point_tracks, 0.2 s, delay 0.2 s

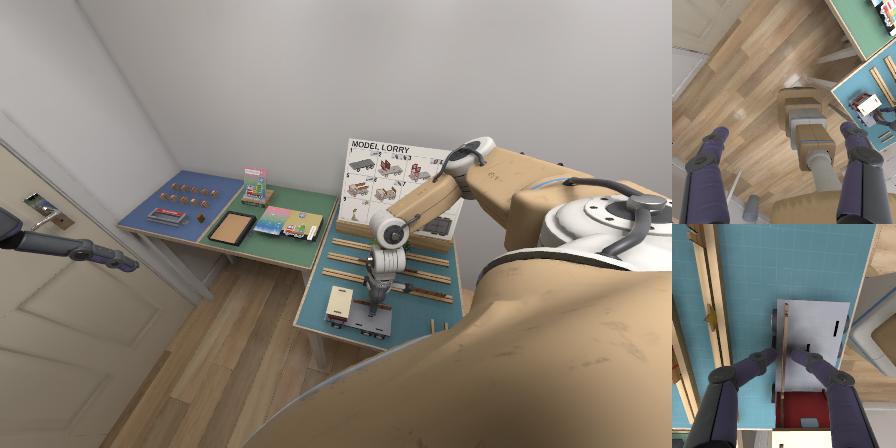R 111 238 676, -1 68 73, -23 71 -67, 15, tips 0 -16 146, 0 15 146. L -344 87 274, 0 67 74, 81 -44 39, 126, tips 0 75 146, 0 -74 147. Base. Head -36 48. Camera 1568, 0 -67 -75
0: (378.0, 282.5, 0.589)
1: (372.5, 296.6, 0.688)
2: (371.2, 307.5, 0.665)
3: (0.000, -0.016, 0.146)
4: (0.000, 0.015, 0.146)
10: (-82.8, 230.7, 0.184)
11: (124.0, 263.5, 0.302)
12: (-33.6, 331.3, 0.245)
13: (0.000, 0.075, 0.146)
14: (0.000, -0.074, 0.147)
base: (0.000, 0.000, 0.000)
head: (-0.627, 0.838)

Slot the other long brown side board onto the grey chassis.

0: (379.7, 277.8, 0.571)
1: (373.9, 293.0, 0.671)
2: (372.6, 304.1, 0.647)
4: (0.000, 0.016, 0.146)
10: (-83.0, 230.9, 0.184)
11: (124.0, 263.5, 0.302)
12: (-33.4, 331.3, 0.245)
head: (-0.626, 0.838)
